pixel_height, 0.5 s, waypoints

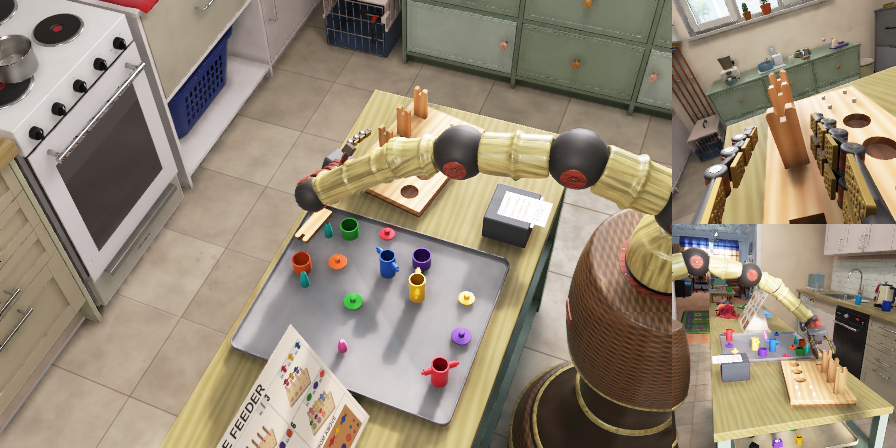R -5 1474 1460, 56 22 80, 77 22 -60, 60. Base. Camera 1580, -6 77 63, 100 7 0

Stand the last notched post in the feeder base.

R360142150516530578500 B500500500
